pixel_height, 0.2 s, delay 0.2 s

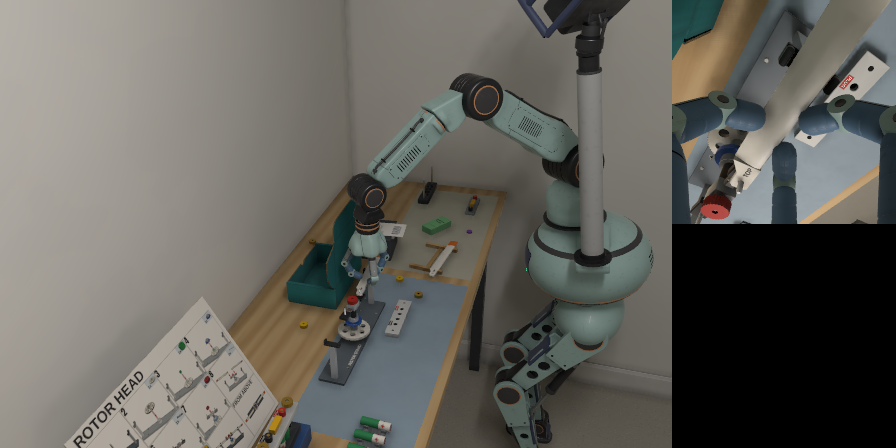R 31 928 1379, -2 100 1, 95 2 -31, 25, tips 0 -23 133, 17 10 131, -17 10 131. Base. Camera 1040, -3 48 88, 100 6 0

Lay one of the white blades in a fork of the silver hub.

R367280107500500500486t500502498i499498499m501498499
